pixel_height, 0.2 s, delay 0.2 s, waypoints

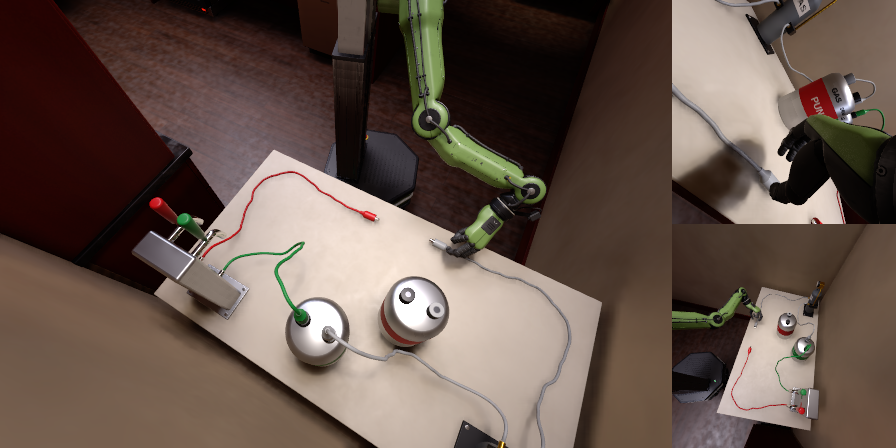R 317 797 329, -44 89 16, -51 -10 -85, 40, tips 15 20 124, 24 74 125, 6 75 125, -10 40 66. Base. Camera 856, -2 90 44, 100 3 0

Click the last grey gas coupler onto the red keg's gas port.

R444245023501500499501t500500500r500500500 B500500500
